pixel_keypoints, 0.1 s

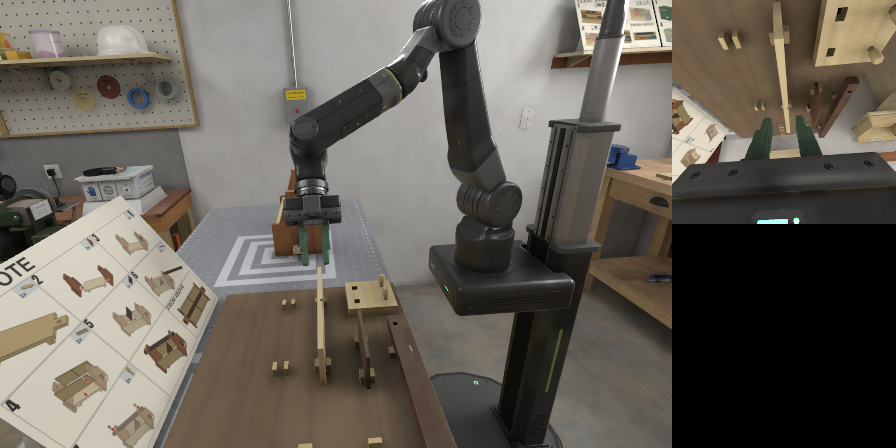R -39 67 662, 8 96 -27, 100 -7 3, 29. Base. Camera 453, -5 -92 -38

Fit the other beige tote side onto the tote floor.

R477487447469582444492579444 B500500500
